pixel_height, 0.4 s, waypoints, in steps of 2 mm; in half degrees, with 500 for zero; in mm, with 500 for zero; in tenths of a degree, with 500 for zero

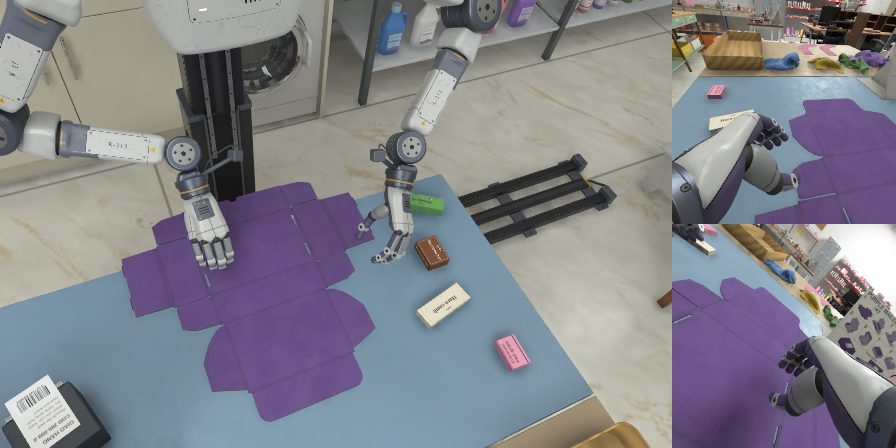R -157 982 605, 8 99 -15, 44 -17 -88, 38, tips 15 20 125, 21 73 125, 4 73 125, -12 74 122, -28 76 109. L 157 951 618, -55 77 -32, -53 -2 85, 51, tips 15 -14 125, 21 -80 126, 4 -80 125, -12 -80 122, -28 -83 109. Base. Camera 1856, 7 81 57, 100 -9 0

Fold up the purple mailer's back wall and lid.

R253217433515504508501t499500500i500500500m500500500r500500500l500500500 L374247458505511555501t500500500i500500500m500500500r500500500l500500500 B500500500
